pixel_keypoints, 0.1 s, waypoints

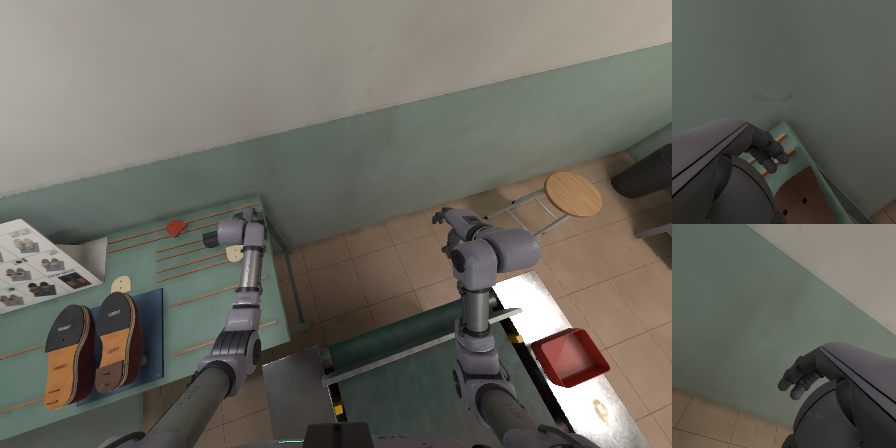R 299 30 635, 0 39 92, -4 -92 39, 71, tips 15 4 125, 24 89 125, 5 89 125, -11 40 66, -27 38 59. L -320 6 879, 0 39 92, 27 89 -38, 78, tips 15 0 124, 25 -94 125, 5 -93 125, -11 -40 66, -27 -38 59. Base. Camera 1652, 0 -39 -92

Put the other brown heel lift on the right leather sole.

R626487501607537500600492501t500500500i500501500m500500500r500500500l500500499 L409484519422522515418486519t500500500i500499500m500500500r500500500l500500500 B500500500
